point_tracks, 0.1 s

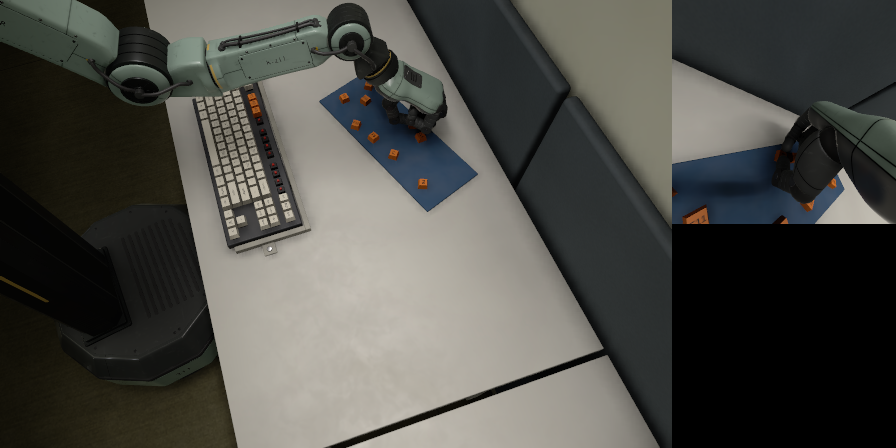R 157 -198 985, 5 51 86, 99 8 -10, 2, tips 22 40 129, 25 69 131, 8 53 78, -13 50 69. Camera 1620, -5 -44 -90
0: (419.0, 78.6, 0.881)
1: (407.7, 123.9, 0.986)
2: (418.5, 124.5, 0.983)
3: (0.022, 0.040, 0.129)
4: (0.025, 0.069, 0.131)
5: (0.008, 0.053, 0.078)
6: (-0.013, 0.050, 0.069)

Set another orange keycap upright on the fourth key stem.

0: (418.5, 79.5, 0.885)
1: (407.3, 124.8, 0.989)
2: (417.6, 125.7, 0.986)
3: (0.022, 0.044, 0.127)
4: (0.025, 0.065, 0.129)
6: (-0.013, 0.050, 0.070)
